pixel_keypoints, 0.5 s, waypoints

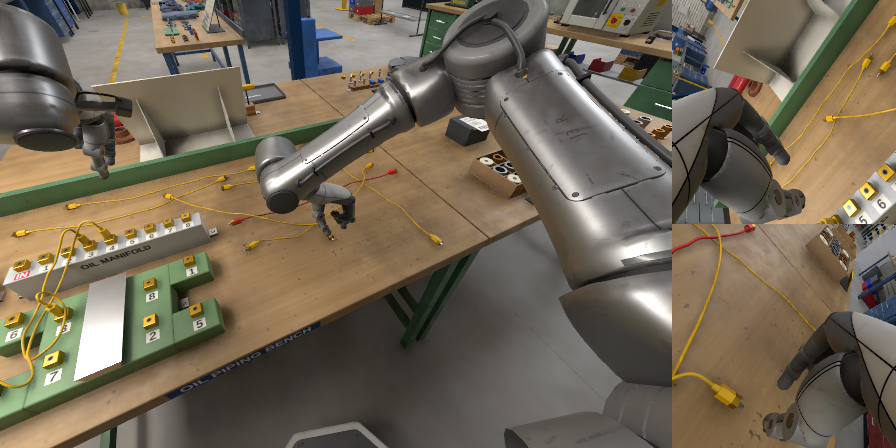R -1 8 647, 8 79 60, 88 -35 34, 15, tips 15 28 135, 16 73 136, 6 47 80, -11 44 71. L -435 -112 501, -29 74 61, 33 68 -66, 16, tips 15 -28 134, 16 -73 135, 7 -47 80, -11 -43 71. Base. Head -9 46. Camera 537, 0 -69 -72

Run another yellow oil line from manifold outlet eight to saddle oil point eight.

R483442597484503590493497585t500502500i500498499m500500500r500500500 L254314502269417505274404498t500500500i500500500m500500500r500500499 B500500500
